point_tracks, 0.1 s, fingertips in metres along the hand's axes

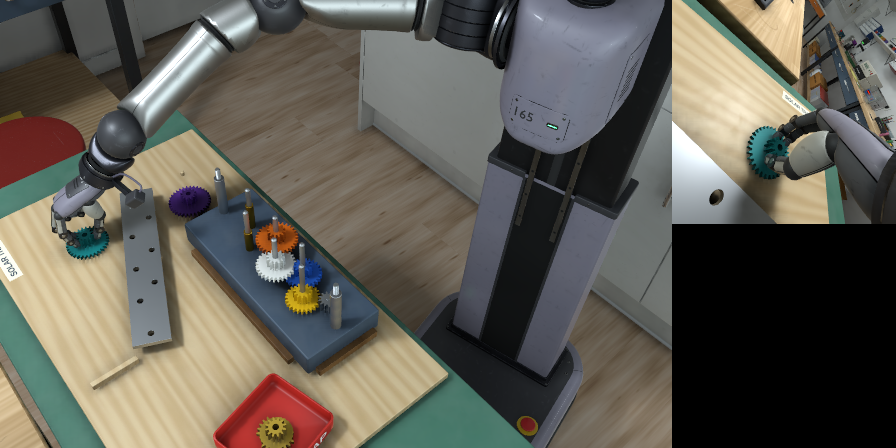R -400 19 1118, -1 67 74, -95 23 -22, 18, tips 13 24 104, 20 55 105, 5 54 105, -8 34 53. Base. Camera 1730, 1 -68 -74
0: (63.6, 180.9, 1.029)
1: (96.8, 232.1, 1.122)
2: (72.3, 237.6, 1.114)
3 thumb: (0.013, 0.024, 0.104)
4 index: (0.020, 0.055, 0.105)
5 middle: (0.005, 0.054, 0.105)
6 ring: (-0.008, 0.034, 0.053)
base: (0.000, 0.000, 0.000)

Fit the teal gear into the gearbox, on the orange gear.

0: (62.1, 175.5, 1.020)
1: (90.7, 228.7, 1.111)
2: (76.2, 232.0, 1.106)
3 thumb: (0.015, 0.043, 0.097)
4 index: (0.018, 0.043, 0.101)
5 middle: (0.005, 0.044, 0.101)
6 ring: (-0.008, 0.034, 0.052)
